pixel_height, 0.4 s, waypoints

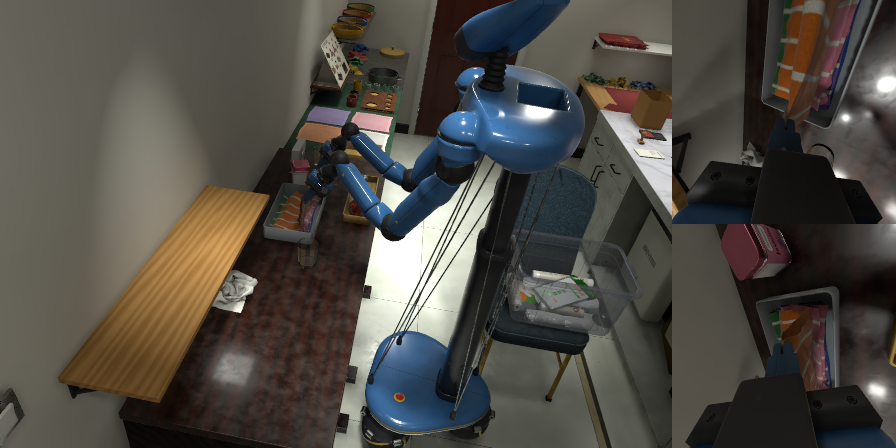R 4 1057 1928, -53 84 10, 83 54 -15, 3. L -42 1057 1671, -53 84 10, 83 54 -15, 2. Base. Camera 1247, 4 57 82, 100 -7 0

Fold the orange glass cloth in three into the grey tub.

R321170176500500498502 L308202174500500498501 B500500500
